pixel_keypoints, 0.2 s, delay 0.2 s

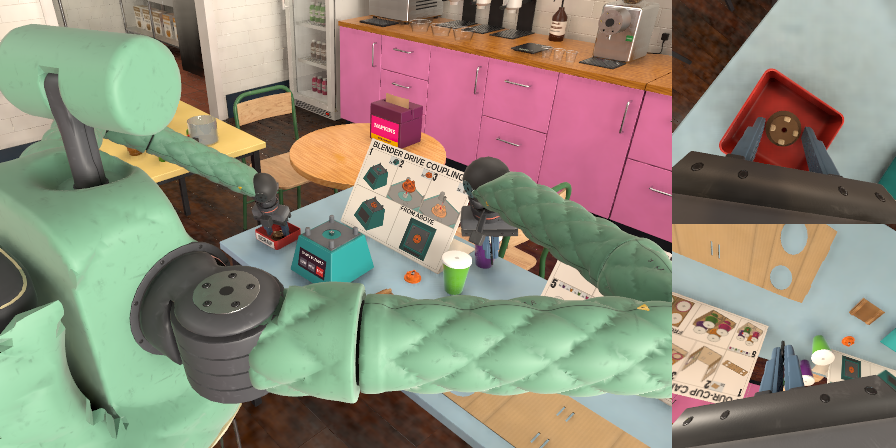R 337 60 1170, 24 69 68, -95 1 32, 4. L -188 29 1757, 14 66 74, 92 19 -35, 52. Base. Camera 946, -1 -86 -51

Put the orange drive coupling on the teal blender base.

R651482500657540501649540499 L434464494 B500500500
